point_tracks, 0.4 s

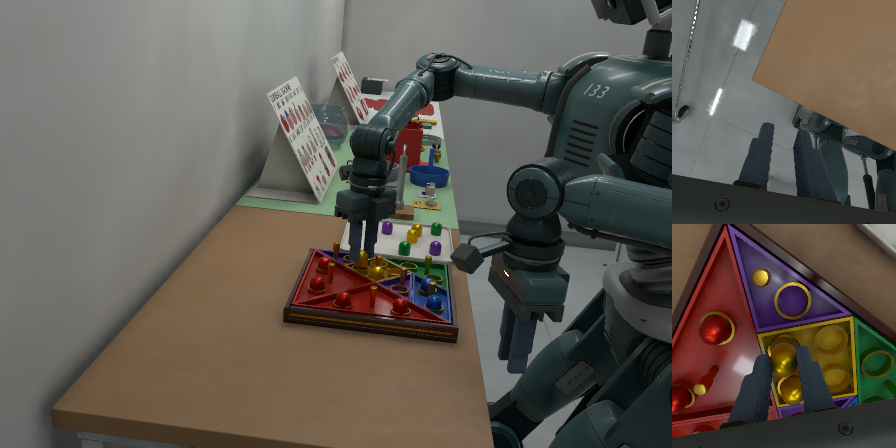R 48 53 1291, -7 94 32, 76 -16 63, 24. L 210 158 824, -7 94 32, -12 -33 94, 20. Base. Camera 517, 8 -94 -32
0: (366.4, 189.6, 1.252)
1: (352.0, 253.6, 1.277)
2: (369.5, 249.2, 1.304)
10: (528.0, 262.0, 0.786)
11: (505.7, 347.0, 0.843)
12: (517.9, 364.1, 0.806)
base: (0.000, 0.000, 0.000)

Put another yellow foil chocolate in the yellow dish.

0: (366.1, 191.8, 1.255)
1: (352.0, 255.4, 1.280)
2: (368.6, 251.4, 1.306)
10: (528.3, 262.2, 0.786)
11: (506.0, 347.2, 0.843)
12: (518.2, 364.3, 0.806)
